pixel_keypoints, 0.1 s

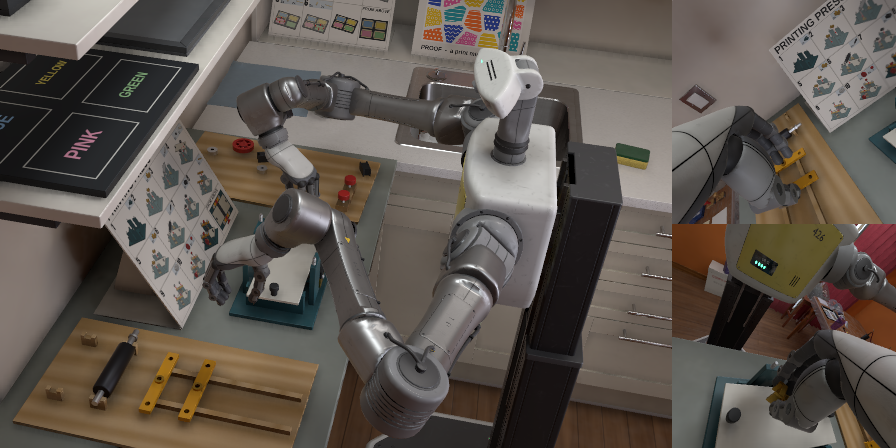R -79 -42 1833, -6 80 60, 77 42 -48, 16, tips 16 33 134, 26 66 136, 6 64 135, -11 62 131. L -174 123 1523, -6 80 60, 98 16 -12, 34, tips 14 -25 134, 25 -76 136, 7 -75 135, -11 -76 132. Base. Camera 1235, 6 -80 -60

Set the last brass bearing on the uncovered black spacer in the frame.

R475415485468483482477487489t500528489i496484494m499493497r500495498 L402522500417604500389597500t500500500
